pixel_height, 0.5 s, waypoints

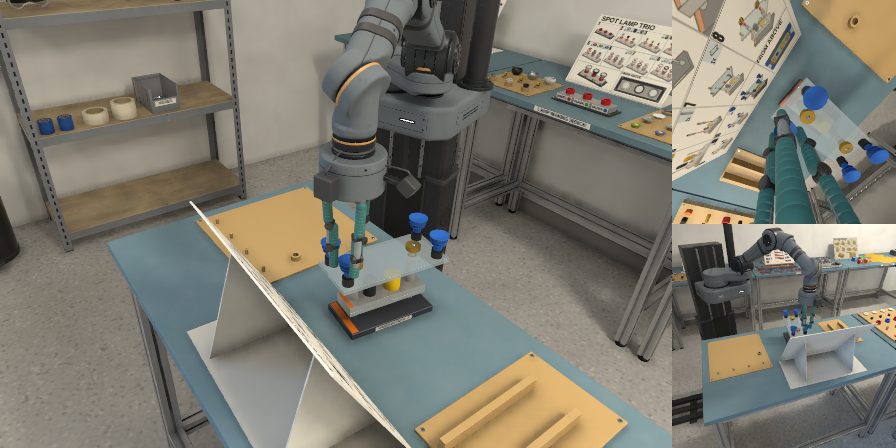R 31 513 696, 0 100 0, -35 0 94, 34. Base. Camera 678, 1 54 84, 100 -2 0

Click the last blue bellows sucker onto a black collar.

R348263157500500500490 B500500500
